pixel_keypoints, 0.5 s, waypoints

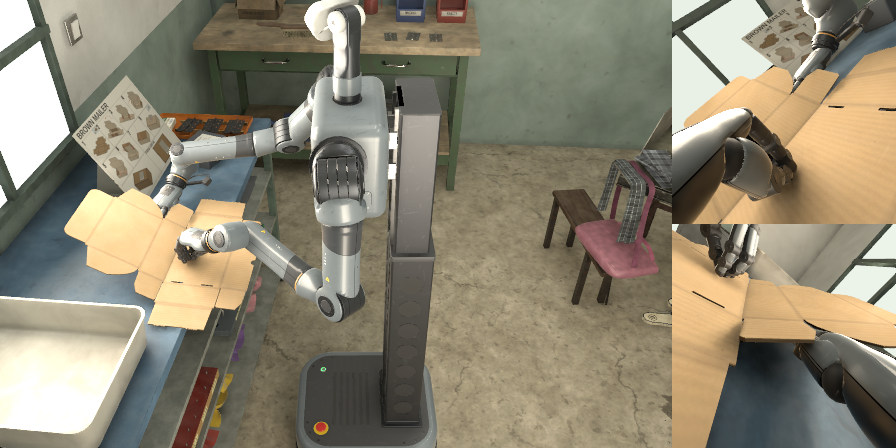R -525 16 1912, -13 94 31, -38 24 -90, 28, tips 58 103 74, 33 143 96, 6 153 101, -22 144 97. L -402 88 1737, -29 63 72, 81 56 -17, 0, tips 15 -46 121, 24 -51 125, 6 -51 124, -13 -51 121. Base. Camera 1981, -2 -79 -61

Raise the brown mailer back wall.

R319447480326501480319507485t501500499i500500500m500500500r500500500 L363510505360553504355547504t506477488i498518491m500508496r499500500 B500500500
